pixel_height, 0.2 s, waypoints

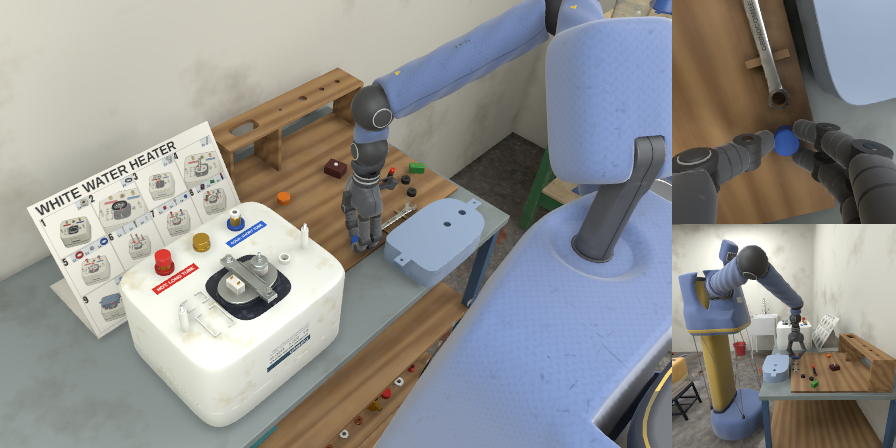R 121 1074 1059, -1 100 0, 43 0 -90, 17, tips 0 -21 176, 15 18 178, -15 19 178. Base. Camera 1113, 5 70 71, 100 -7 0

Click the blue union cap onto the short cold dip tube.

R357236038500500499485t500516493i500487496m500488496 B500499500
